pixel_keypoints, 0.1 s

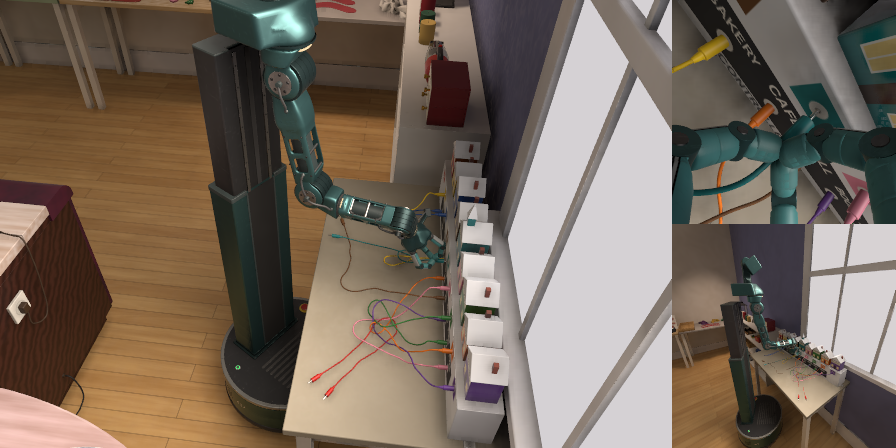R 302 111 1643, 61 64 47, 27 39 -88, 1, tips 0 -10 137, 5 3 134, -9 5 138. Base. Camera 1309, 2 -74 -67

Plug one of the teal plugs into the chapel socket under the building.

R577516500598551497599554502t500509493i494496495m511494491 B500500500
